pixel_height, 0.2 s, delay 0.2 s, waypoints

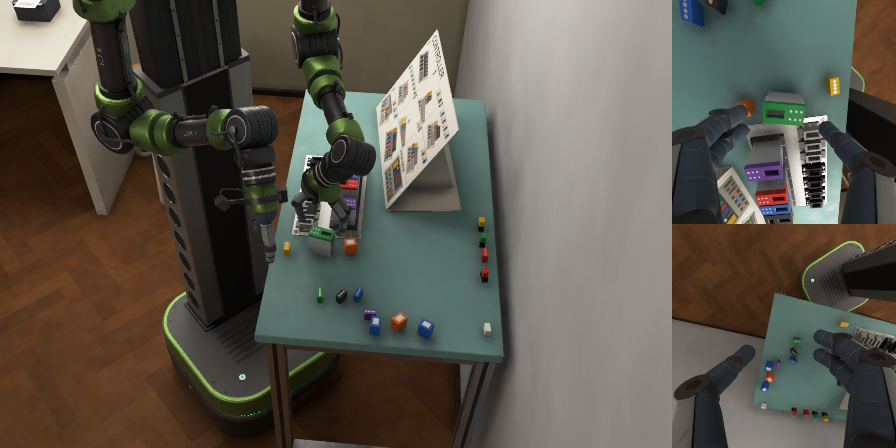R -128 1032 924, 0 100 0, -24 0 97, 64, tips 0 -41 145, 12 40 146, -12 40 146. L -26 1205 1136, 0 100 0, -94 0 33, 78, tips 0 48 146, 12 -47 146, -12 -47 147. Base. Camera 1303, 0 73 68, 100 -1 0

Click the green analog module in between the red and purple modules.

R265239271500499500501t500500500i500500500m500500500 L321223092500500500494t500496500i500505500m500504500 B500500500
